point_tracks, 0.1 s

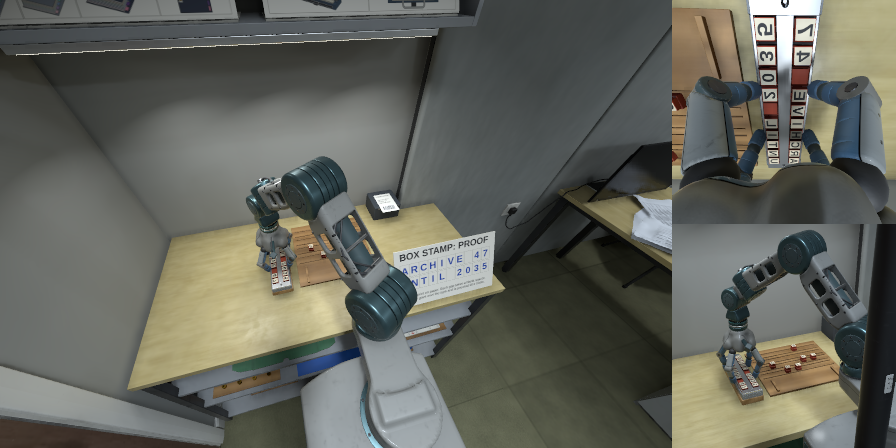R -211 121 871, -1 70 71, -87 -36 34, 83, tips 0 -50 157, 52 0 157, 0 51 157, -51 0 157. Base. Camera 753, 0 -70 -71
0: (270.9, 234.2, 0.786)
1: (288.3, 262.1, 0.854)
2: (266.1, 250.6, 0.889)
3: (0.000, -0.050, 0.157)
4: (0.052, 0.000, 0.157)
5: (0.000, 0.051, 0.157)
6: (-0.051, 0.000, 0.157)
base: (0.000, 0.000, 0.000)

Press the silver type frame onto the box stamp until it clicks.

0: (271.5, 236.6, 0.794)
1: (287.1, 263.2, 0.865)
2: (268.3, 253.4, 0.895)
3: (0.000, -0.031, 0.152)
4: (0.020, -0.001, 0.148)
5: (0.002, 0.021, 0.148)
6: (-0.021, -0.001, 0.149)
